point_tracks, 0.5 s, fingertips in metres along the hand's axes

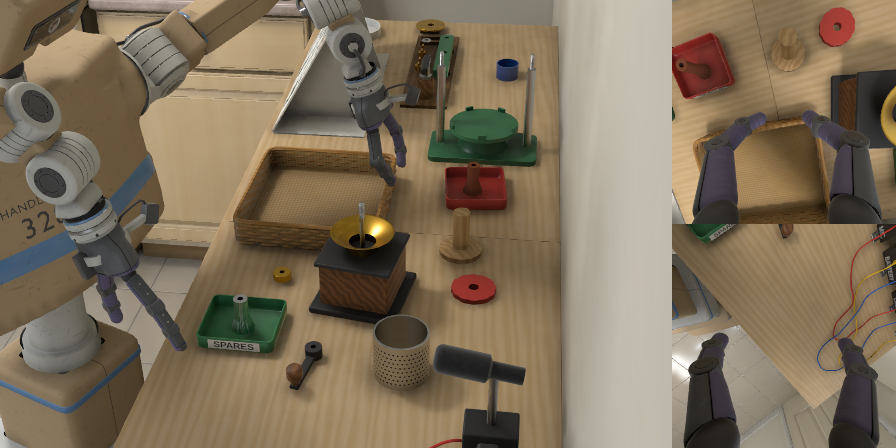R -241 129 1348, 32 83 47, 66 16 -73, 126, tips 0 -74 146, 0 74 147. L 98 -93 1784, 33 83 44, -33 54 -77, 42, tips 0 30 146, 0 -29 147. Base. Camera 1025, -3 -84 -54
0: (104.1, 247.9, 1.292)
1: (114.4, 312.6, 1.402)
2: (176.0, 339.4, 1.295)
3 thumb: (0.000, -0.074, 0.146)
4 index: (0.000, 0.074, 0.147)
10: (371.0, 103.5, 1.731)
11: (388.6, 176.4, 1.760)
12: (399.4, 157.7, 1.808)
13 thumb: (0.000, 0.030, 0.146)
14 index: (0.000, -0.029, 0.147)
base: (0.000, 0.000, 0.000)

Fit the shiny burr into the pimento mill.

0: (103.9, 247.8, 1.292)
1: (114.3, 312.5, 1.402)
2: (175.9, 339.3, 1.295)
10: (312.6, 132.9, 1.660)
11: (321.5, 210.9, 1.684)
12: (344.8, 193.8, 1.724)
13 thumb: (0.000, 0.030, 0.147)
14 index: (0.000, -0.028, 0.147)
